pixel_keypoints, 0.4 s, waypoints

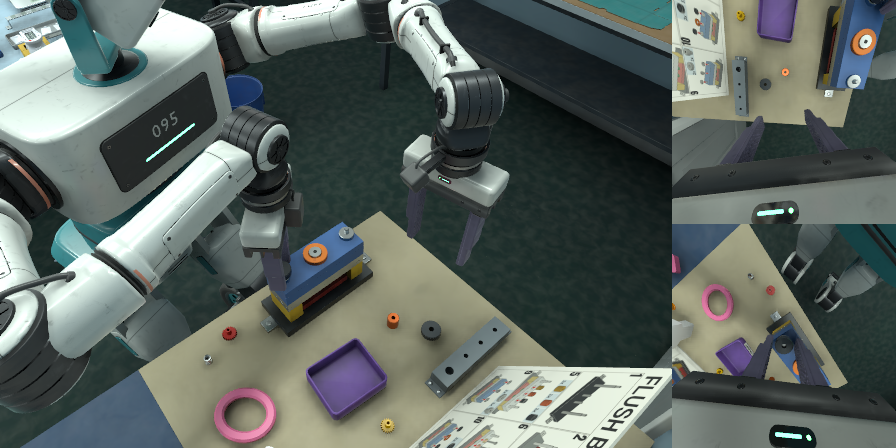R -86 70 747, 2 64 77, 6 -77 64, 40. L 156 27 742, 3 64 76, -78 -46 42, 76. Base. Camera 745, -2 -64 -77

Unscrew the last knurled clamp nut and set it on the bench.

R434490500426579513461553488 L613442500 B500500500
